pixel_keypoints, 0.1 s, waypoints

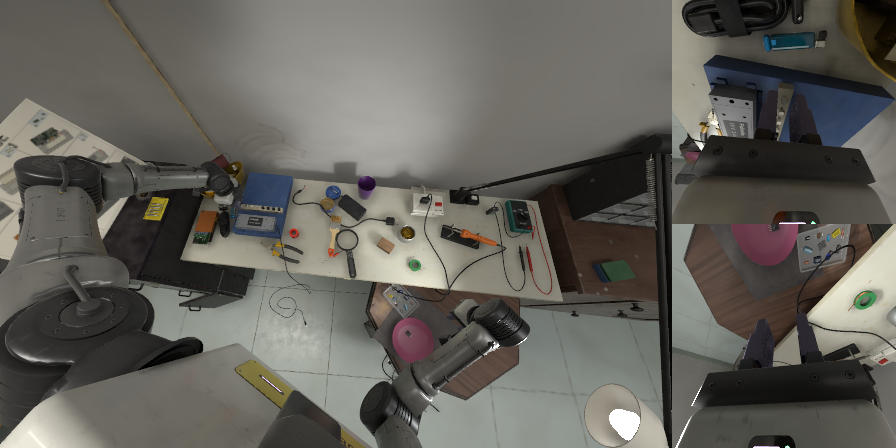R 353 275 642, 0 38 93, -61 -73 30, 30. L -389 -85 874, 0 38 92, 10 -92 38, 18. Base. Head 32 68. Camera 867, 0 -38 -93

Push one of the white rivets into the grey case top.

R647643501628653501615630501 L388442511403461509400474509 B500500500 E499500
